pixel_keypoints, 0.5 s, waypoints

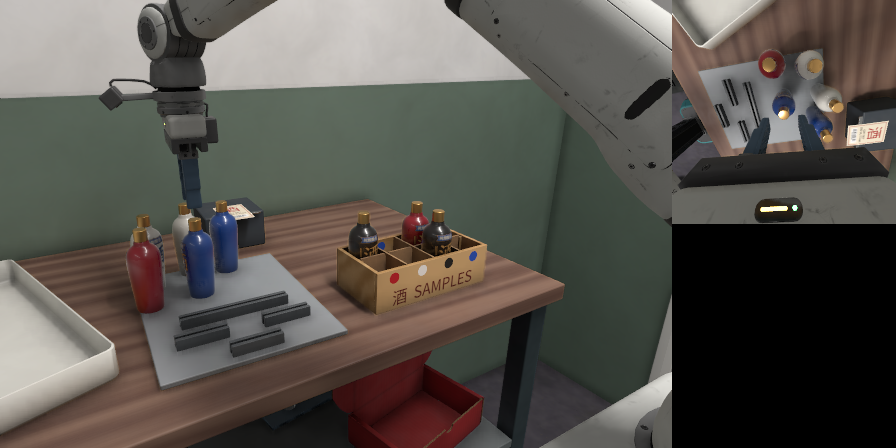R -215 -42 694, 1 94 33, -40 -30 86, 40. Base. Camera 363, 0 -94 -33

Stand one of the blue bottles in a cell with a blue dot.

R351379521363506521357488520 B500500500
